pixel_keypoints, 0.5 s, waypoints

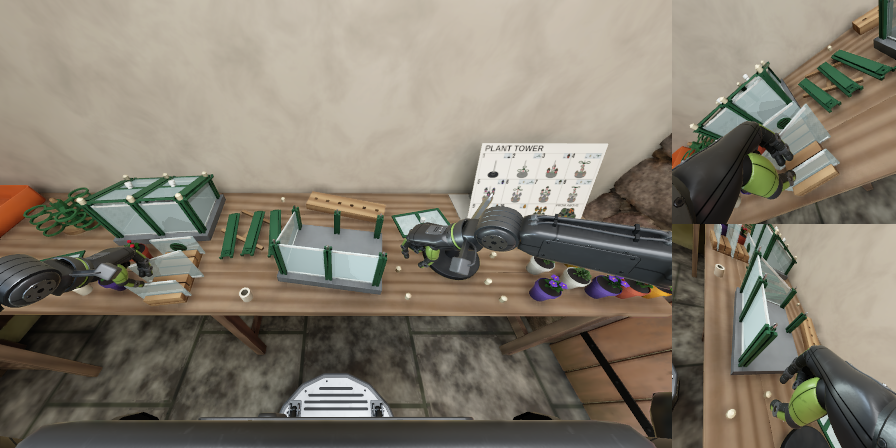R 206 93 591, 0 66 75, -74 -51 44, 15, tips 15 25 124, 15 67 126, 6 44 74, -10 40 66, -21 39 59. L -491 136 566, 0 66 75, 11 75 -65, 12, tips 15 -34 124, 23 -60 125, 6 -60 125, -10 -40 66, -22 -39 59. Base. Head 0 49. Camera 650, 0 -66 -75

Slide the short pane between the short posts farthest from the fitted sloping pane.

R591508500581555503572546497t500501501i500500500m500500500l500500500 L283552559312598545318578552t500500500m500500500r500500500l500500499 B500500500
